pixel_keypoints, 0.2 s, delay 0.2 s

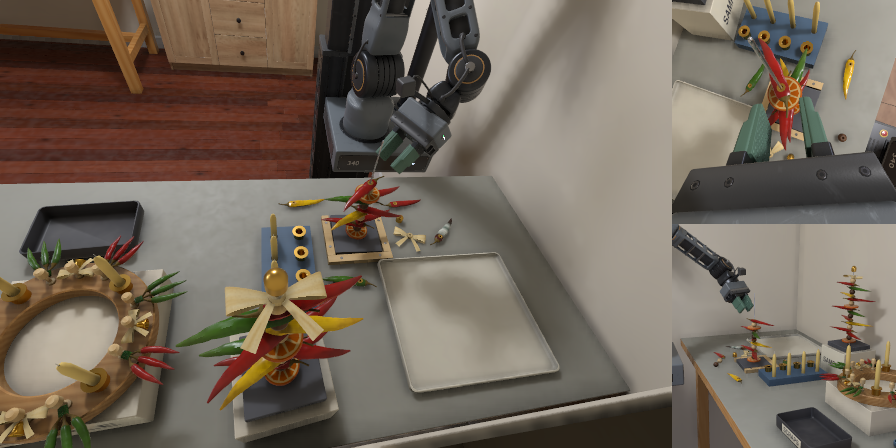R 107 -125 586, -66 71 24, -58 -68 45, 32. Base. Camera 1392, 13 -61 -78

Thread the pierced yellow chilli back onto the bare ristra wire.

R569337560531416564519392565
